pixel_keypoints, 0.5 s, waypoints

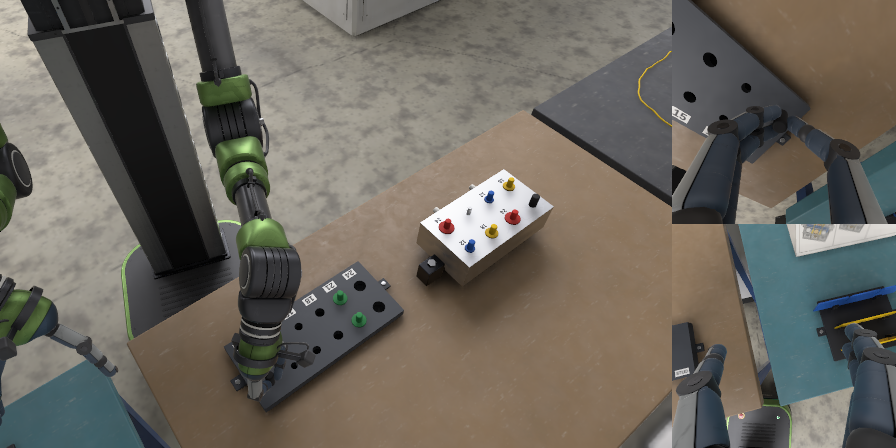R -395 231 702, 20 91 36, -89 32 -33, 126, tips 0 -75 146, 12 74 147, -12 74 147. L -115 262 855, 1 63 78, -30 74 -60, 5, tips 0 11 145, 12 -12 146, -12 -11 146. Base. Camera 896, 0 -62 -79

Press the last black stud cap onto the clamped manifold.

R182635500i500500500 L495518562510609515512599516t500493497i500506498m500505498 B500500500
